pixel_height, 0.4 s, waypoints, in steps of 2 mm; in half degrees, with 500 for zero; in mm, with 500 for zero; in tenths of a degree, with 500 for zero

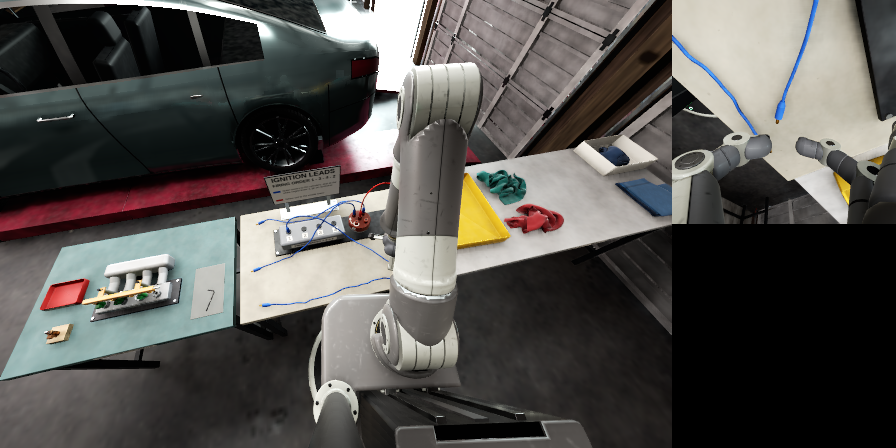R 248 846 379, 22 97 -1, 35 -7 93, 26, tips 0 -26 158, 30 125 157, 0 23 160, -30 125 157. Base. Camera 1653, 0 84 54, 100 0 0

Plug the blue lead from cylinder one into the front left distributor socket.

R395257396504500516501t500499500i500500500m500500500r500500500 B500500500
